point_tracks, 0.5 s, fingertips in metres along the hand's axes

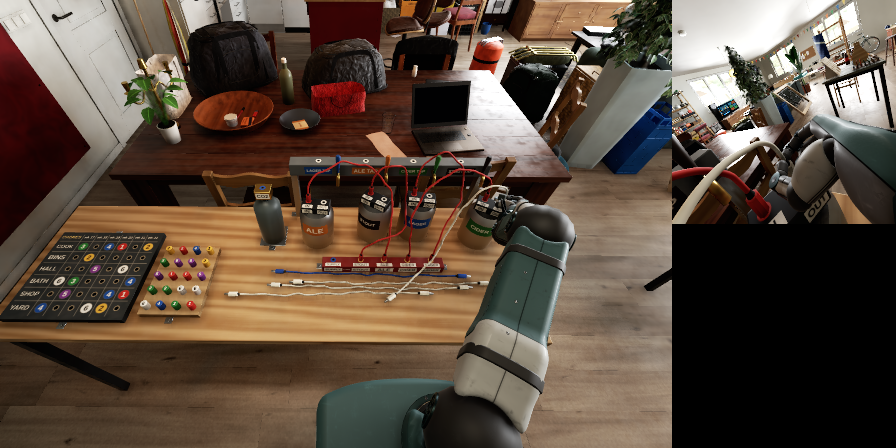R 575 -92 1035, -11 -45 89, 99 -10 7, 0, tips 19 37 105, 19 53 106, 7 44 64. Base. Camera 950, 0 -65 -76
0: (524.5, 210.7, 0.929)
1: (498.6, 196.6, 1.035)
2: (504.2, 196.0, 1.036)
3 thumb: (0.019, 0.037, 0.105)
4 index: (0.019, 0.053, 0.106)
5 middle: (0.007, 0.044, 0.064)
base: (0.000, 0.000, 0.000)

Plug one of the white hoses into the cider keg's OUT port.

0: (525.0, 211.2, 0.928)
1: (499.0, 197.1, 1.034)
2: (504.5, 196.6, 1.036)
3 thumb: (0.020, 0.054, 0.095)
4 index: (0.022, 0.038, 0.097)
5 middle: (0.007, 0.045, 0.065)
